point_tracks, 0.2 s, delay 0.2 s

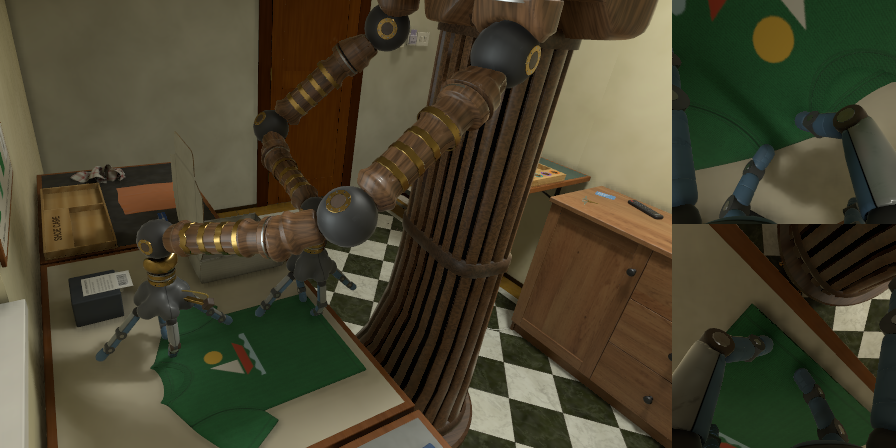R -76 221 1251, -9 88 47, 51 44 -74, 44, tips 0 -32 179, 144 0 159, 0 32 179, -146 0 157. L -395 279 1065, -9 88 47, 51 44 -74, 43, tips 0 32 179, 143 0 160, 0 -31 178, -143 0 160. Base. Camera 1568, 9 -88 -47
0: (310.6, 266.4, 1.195)
1: (302.6, 295.9, 1.274)
2: (313.2, 309.0, 1.227)
3: (0.000, -0.032, 0.179)
4: (0.144, 0.000, 0.159)
5: (0.000, 0.032, 0.179)
6: (-0.146, 0.000, 0.157)
10: (163.9, 300.2, 1.009)
11: (171.5, 349.3, 1.041)
12: (165.4, 332.3, 1.088)
13: (0.000, 0.032, 0.179)
14: (0.143, 0.000, 0.160)
15: (0.000, -0.031, 0.178)
16: (-0.143, 0.000, 0.160)
base: (0.000, 0.000, 0.000)

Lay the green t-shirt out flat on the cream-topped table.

0: (310.5, 267.0, 1.195)
1: (302.5, 296.5, 1.275)
2: (313.1, 309.5, 1.228)
4: (0.147, 0.000, 0.157)
10: (164.6, 301.8, 1.012)
11: (171.9, 350.9, 1.044)
12: (165.6, 333.6, 1.091)
14: (0.147, 0.000, 0.157)
15: (0.000, -0.032, 0.179)
16: (-0.147, 0.000, 0.157)
